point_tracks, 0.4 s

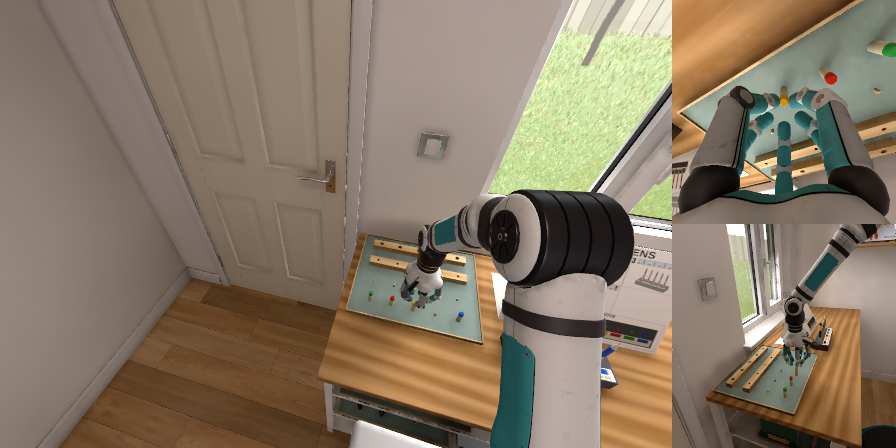R 248 222 879, 0 74 68, 13 -67 73, 28, tips 0 -22 146, 21 -6 146, 13 18 147, -13 18 147, -21 -7 147. Base. Camera 845, 0 -73 -68
0: (424.2, 271.2, 0.798)
1: (416.6, 302.4, 0.862)
2: (415.5, 289.1, 0.897)
3: (0.000, -0.022, 0.146)
4: (0.021, -0.006, 0.146)
5: (0.013, 0.018, 0.147)
6: (-0.013, 0.018, 0.147)
7: (-0.021, -0.007, 0.147)
base: (0.000, 0.000, 0.000)

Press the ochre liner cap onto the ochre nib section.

0: (423.5, 273.3, 0.804)
1: (415.8, 304.0, 0.868)
2: (414.7, 290.6, 0.903)
4: (0.022, -0.007, 0.147)
5: (0.014, 0.018, 0.147)
6: (-0.013, 0.017, 0.147)
